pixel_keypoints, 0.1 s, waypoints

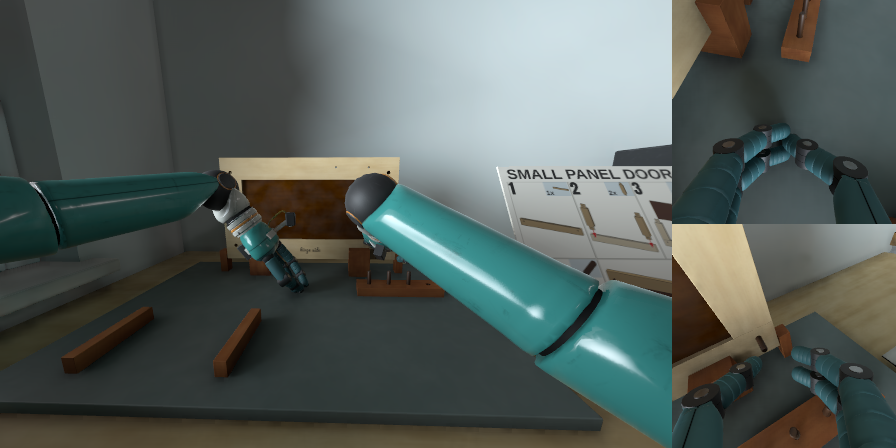R 128 60 492, 34 38 86, 88 20 -44, 30, tips 0 -32 149, 12 16 147, -12 15 147. L -77 123 457, 58 78 24, 14 19 -97, 0, tips 0 7 144, 12 -2 146, -12 -1 142. Base. Head 3 10. Camera 236, 0 -98 -18

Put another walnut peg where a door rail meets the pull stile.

R554503477550536473569537488t500512497i500502500m500503500 L422531502460603499461595499t500499500i500500500m500497504 B499500500 E500500
